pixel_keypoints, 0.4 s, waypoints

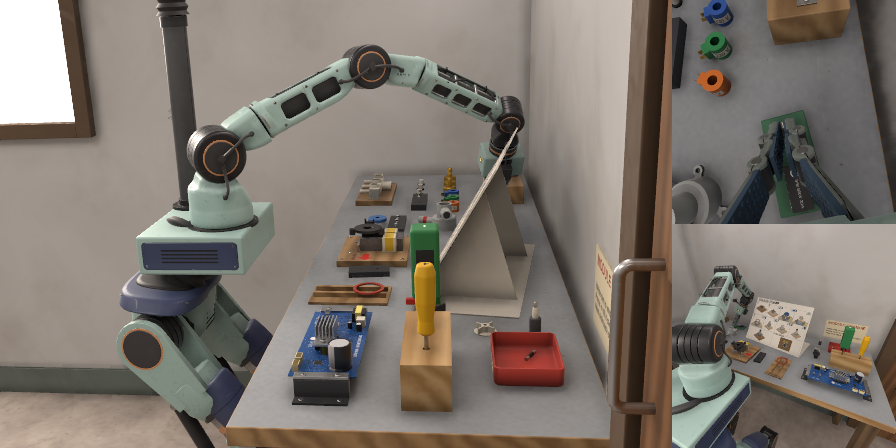R 390 -47 1972, 2 70 72, 100 -6 3, 4. Base. Camera 556, -5 -96 -28

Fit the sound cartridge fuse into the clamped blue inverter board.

R661356482651414482658413482 B500500500
